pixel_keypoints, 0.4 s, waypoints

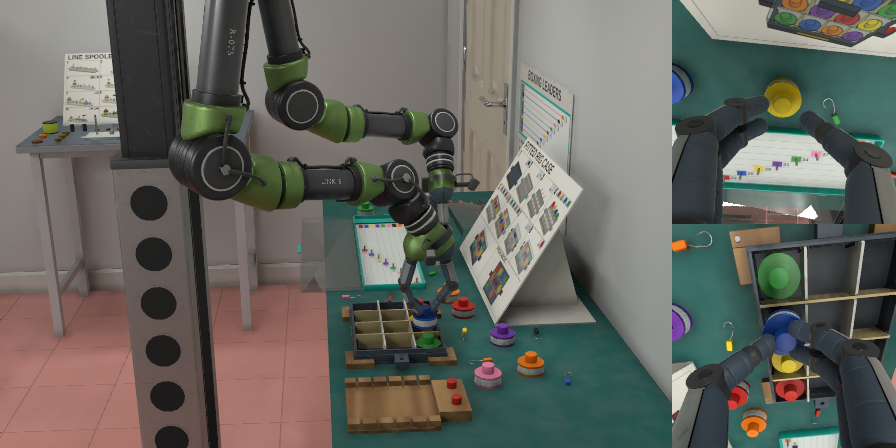R 162 145 1594, -2 96 28, -100 -1 -3, 10, tips 0 -15 145, 12 13 147, -12 12 146. L 232 24 1968, 3 95 32, 3 32 -95, 28, tips 0 23 146, 12 -22 147, -12 -22 147. Base. Camera 721, -3 -95 -32

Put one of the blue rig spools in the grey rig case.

R591545506594639506582639506t500507497i500493497m500495498 L603438500604521498601509502t500500500i500500500m500500500 B500500501
